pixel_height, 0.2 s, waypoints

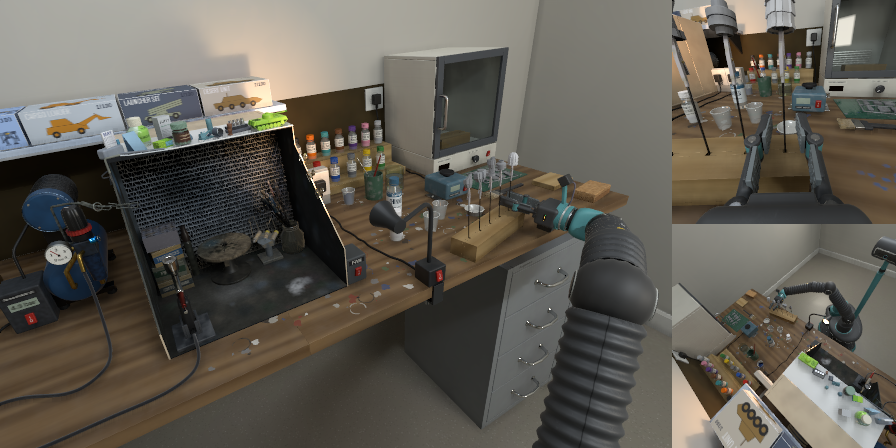R 439 445 928, -66 -7 75, 75 0 66, 30. Camera 520, -4 46 89, 100 8 0

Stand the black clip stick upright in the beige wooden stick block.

R508198076500500500505
